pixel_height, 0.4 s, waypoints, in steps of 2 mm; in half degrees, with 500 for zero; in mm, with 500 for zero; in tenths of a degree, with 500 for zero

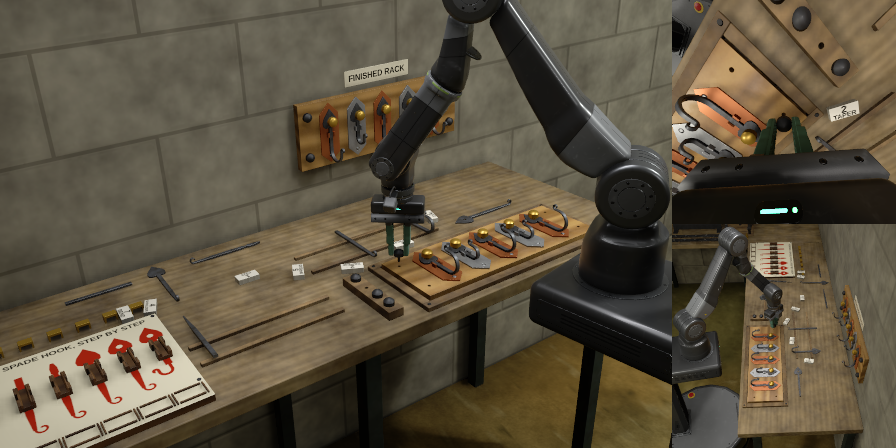R 99 711 1342, 0 100 0, -99 0 17, 21. Base. Camera 1572, -2 43 90, 100 5 0

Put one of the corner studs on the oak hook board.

R398251428500500500479 B500500500
